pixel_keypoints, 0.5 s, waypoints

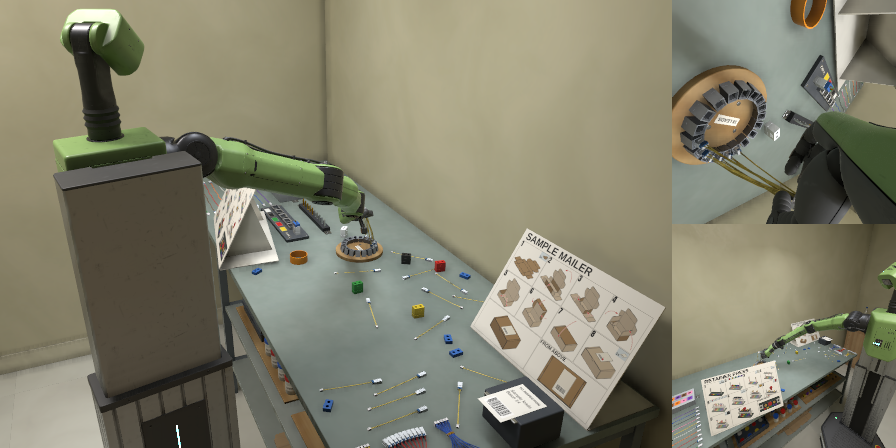R 91 -25 1962, 61 0 79, -77 20 60, 10, tips 17 29 106, 17 66 108, 6 43 74, -10 40 66. Base. Camera 913, -1 -91 -41

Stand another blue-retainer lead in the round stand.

R506483473522489486511493482t500500500i500500500m500500500r500500500 B500500500
